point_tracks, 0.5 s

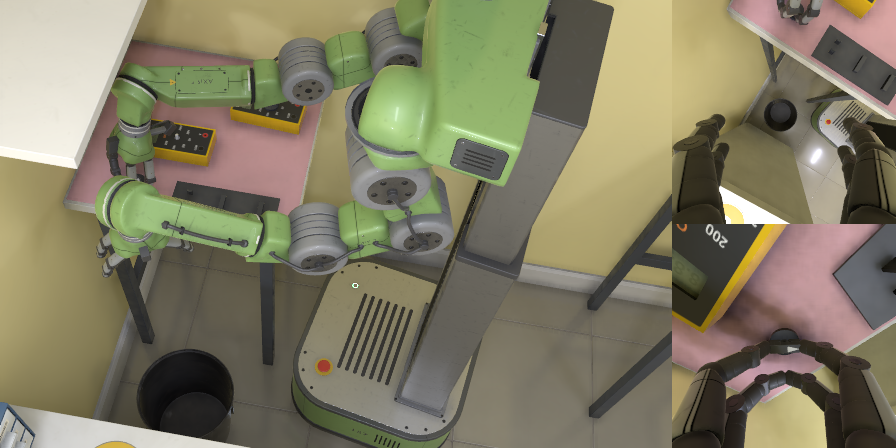R -427 -92 1601, -26 62 74, 58 71 -39, 27, tips 18 -20 145, 18 23 146, -18 6 140, -18 -4 140. L -339 47 1384, -13 29 95, 93 -29 22, 126, tips 18 74 147, 18 -74 147, -18 -74 147, -18 74 147. Base. Camera 1366, 7 -52 -85
0: (131.9, 137.4, 1.512)
1: (122.4, 170.5, 1.610)
2: (133.4, 186.3, 1.592)
3: (0.018, -0.020, 0.145)
4: (0.018, 0.023, 0.146)
5: (-0.018, 0.006, 0.140)
6: (-0.018, -0.004, 0.140)
10: (137.3, 230.1, 1.270)
11: (184.5, 237.2, 1.400)
12: (103.5, 261.3, 1.368)
13: (0.018, 0.074, 0.147)
14: (0.018, -0.074, 0.147)
15: (-0.018, -0.074, 0.147)
16: (-0.018, 0.074, 0.147)
base: (0.000, 0.000, 0.000)

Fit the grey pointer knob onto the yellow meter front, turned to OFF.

0: (129.6, 129.6, 1.491)
1: (121.8, 166.1, 1.586)
2: (129.5, 177.1, 1.573)
3: (0.018, -0.007, 0.142)
4: (0.018, 0.003, 0.140)
5: (-0.018, 0.005, 0.141)
6: (-0.018, -0.002, 0.141)
10: (137.1, 230.1, 1.270)
11: (184.4, 237.3, 1.400)
12: (103.4, 261.4, 1.368)
